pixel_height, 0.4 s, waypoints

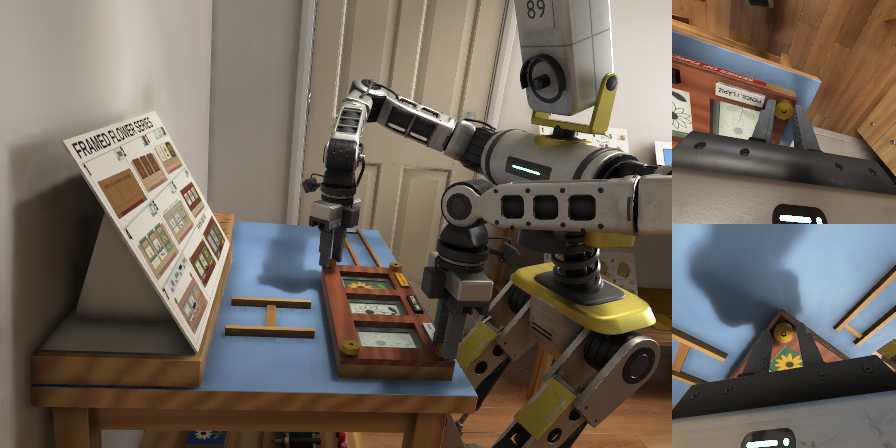R 25 351 938, 0 100 0, 56 0 83, 33. L 193 351 633, 0 100 0, 19 0 -98, 23. Base. Camera 403, 3 28 96, 99 -10 0

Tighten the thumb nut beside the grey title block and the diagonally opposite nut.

R330257052500501500498 L444343052500501500515 B500500500
